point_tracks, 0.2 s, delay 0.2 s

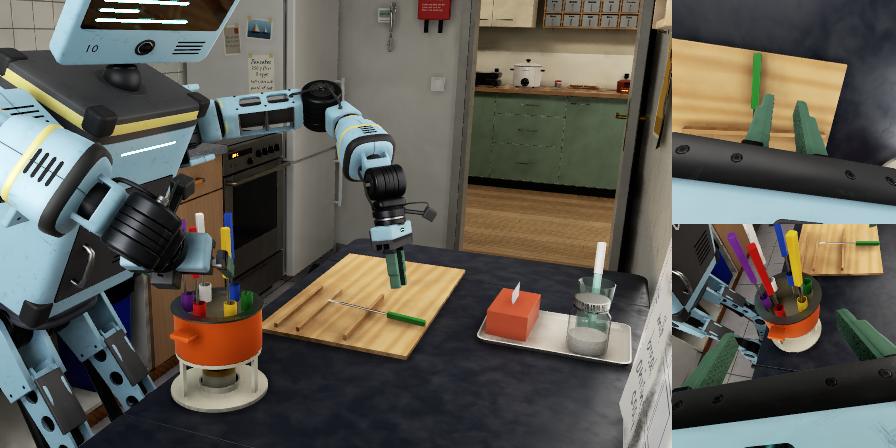R -214 64 1009, 5 27 96, 100 3 -6, 110. L 130 119 1464, 14 99 7, -45 12 -88, 23. Base. Camera 1369, 2 -96 -27
0: (162.7, 247.9, 0.893)
1: (142.0, 265.8, 1.012)
2: (231.0, 269.0, 1.005)
10: (389.7, 223.4, 1.456)
11: (393.5, 282.2, 1.445)
12: (401.2, 278.2, 1.483)
base: (0.000, 0.000, 0.000)

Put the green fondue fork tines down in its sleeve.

0: (162.8, 249.4, 0.894)
1: (142.0, 267.0, 1.013)
2: (231.0, 270.5, 1.005)
10: (403.9, 231.1, 1.475)
11: (406.2, 288.6, 1.482)
12: (411.2, 282.1, 1.521)
